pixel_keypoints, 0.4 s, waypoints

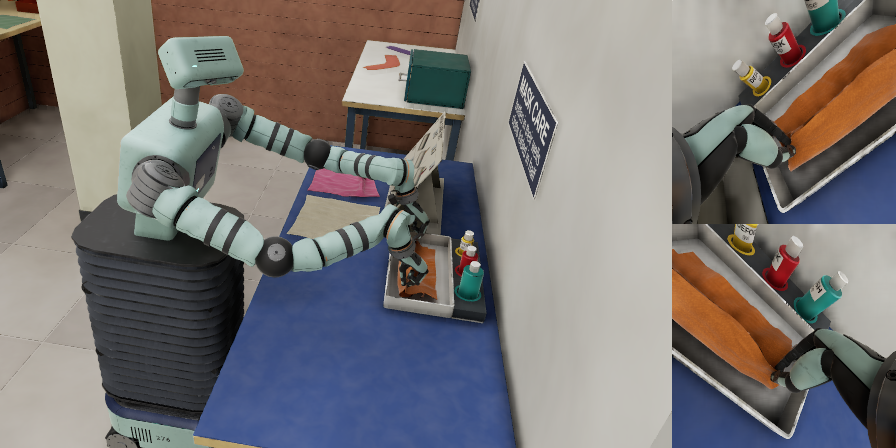R 183 153 1403, -25 75 62, 95 31 2, 0, tips 12 33 104, 14 45 103, 6 38 53. L 216 41 1583, -29 85 45, -95 -31 -2, 0, tips 13 -36 102, 13 -48 104, 6 -38 53. Base. Camera 911, 7 -84 -53

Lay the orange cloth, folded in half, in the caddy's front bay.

R582550511561595510568599511t502514495i502489495m500500500 L584478509565528509571531509t502491497i502513495m500500500 B500500500
